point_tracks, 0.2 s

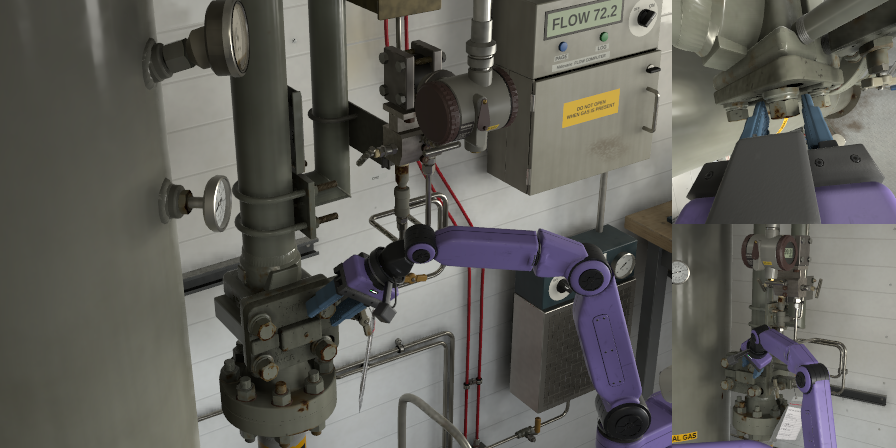R -18 145 1851, -69 53 50, 70 33 63, 43. Camera 2285, -3 -89 -46
0: (375.5, 273.9, 1.792)
1: (310.3, 305.0, 1.831)
2: (337.4, 315.8, 1.871)

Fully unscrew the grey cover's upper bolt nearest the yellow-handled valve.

0: (382.6, 278.5, 1.804)
1: (312.1, 302.4, 1.831)
2: (335.1, 319.1, 1.871)
